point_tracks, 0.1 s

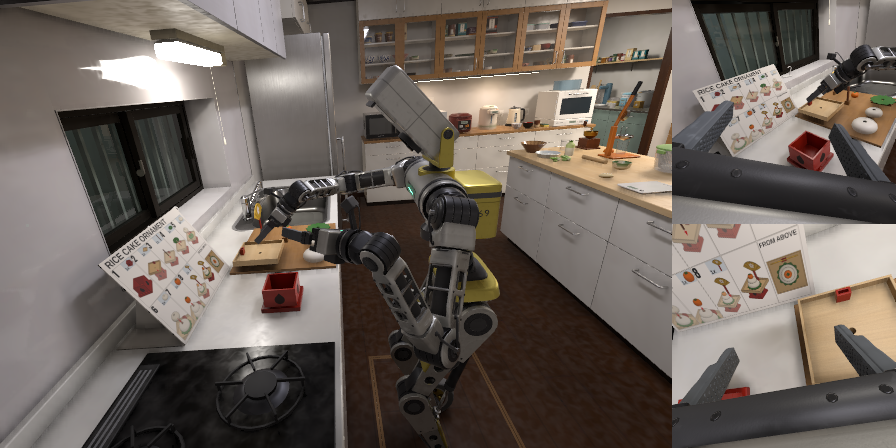R -265 38 1182, -67 73 16, -5 -26 97, 110. L -64 21 761, -70 -16 69, 70 5 72, 110. Base. Camera 622, -7 -92 -38
0: (282.4, 209.0, 1.163)
1: (257.4, 239.2, 1.119)
2: (263.7, 228.7, 1.245)
10: (344.7, 242.6, 0.677)
11: (327.1, 233.1, 0.807)
12: (284.1, 231.5, 0.714)
base: (0.000, 0.000, 0.000)

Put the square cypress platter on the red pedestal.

0: (279.8, 217.0, 1.170)
1: (255.1, 247.7, 1.137)
2: (262.2, 233.8, 1.259)
10: (344.7, 242.8, 0.677)
11: (327.1, 233.2, 0.807)
12: (284.1, 231.6, 0.714)
